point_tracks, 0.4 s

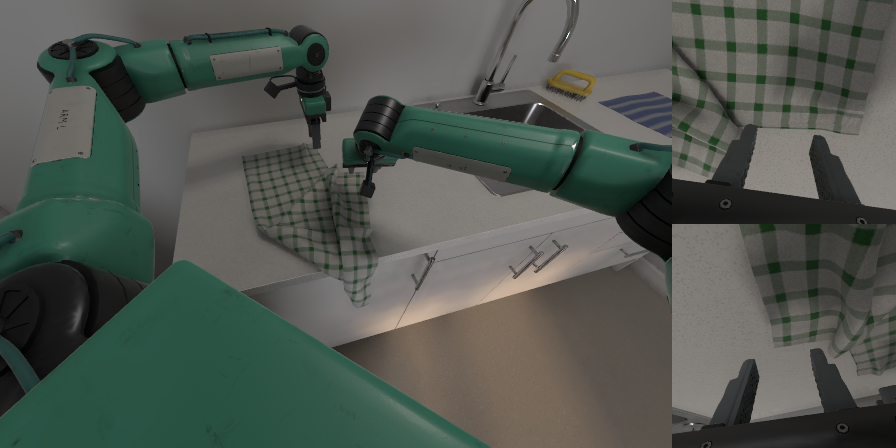R 66 -136 633, -3 11 99, -100 4 -3, 47. L -58 -232 700, 1 64 77, -24 -75 62, 48. Camera 1384, 0 -64 -77
0: (370.2, 147.3, 0.514)
1: (375.9, 166.7, 0.634)
2: (348.5, 167.6, 0.632)
10: (310.0, 91.5, 0.607)
11: (311.2, 130.5, 0.721)
12: (316.1, 144.2, 0.679)

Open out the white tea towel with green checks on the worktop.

0: (350.8, 148.4, 0.536)
1: (360.5, 166.5, 0.656)
2: (334.0, 166.9, 0.655)
10: (305.3, 85.5, 0.644)
11: (306.4, 123.5, 0.757)
12: (312.5, 135.9, 0.716)
